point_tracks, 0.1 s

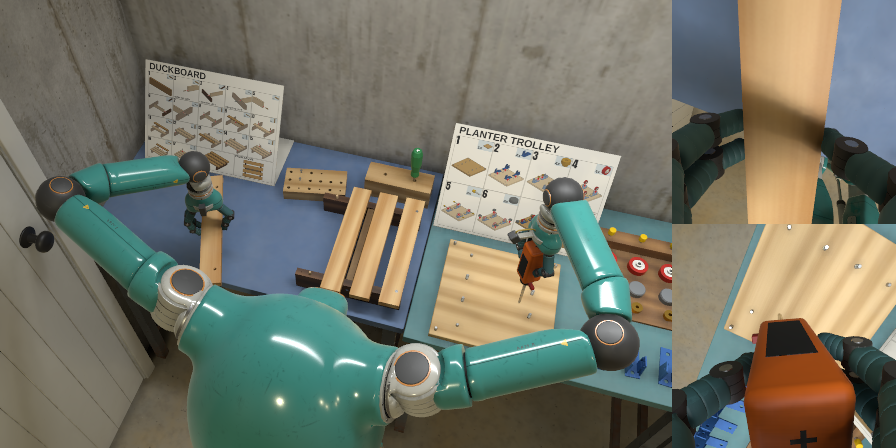R 433 87 1417, -1 60 80, -23 -78 58, 35, tips 0 -23 143, 12 29 147, -12 29 147. L -320 7 1657, 1 58 81, 100 -7 3, 45, tips 0 31 145, 12 -31 146, -12 -31 146. Base. Camera 1483, -1 -59 -81
0: (546.4, 230.3, 1.321)
1: (536.8, 272.7, 1.401)
2: (526.7, 252.4, 1.433)
3: (0.000, -0.023, 0.143)
4: (0.012, 0.029, 0.147)
5: (-0.012, 0.029, 0.147)
10: (202.2, 196.8, 1.559)
11: (223.3, 224.6, 1.658)
12: (197.9, 226.4, 1.655)
13: (0.000, 0.031, 0.145)
14: (0.012, -0.031, 0.146)
15: (-0.012, -0.031, 0.146)
base: (0.000, 0.000, 0.000)

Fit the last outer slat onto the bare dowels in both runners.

0: (546.4, 230.2, 1.320)
1: (535.5, 269.8, 1.404)
2: (528.1, 254.9, 1.428)
3: (0.000, 0.013, 0.123)
4: (0.012, -0.002, 0.137)
5: (-0.012, -0.004, 0.134)
10: (202.4, 197.2, 1.558)
11: (220.2, 225.2, 1.657)
12: (200.6, 226.5, 1.655)
13: (0.000, -0.006, 0.128)
14: (0.012, 0.001, 0.135)
15: (-0.012, 0.000, 0.135)
base: (0.007, 0.004, 0.069)
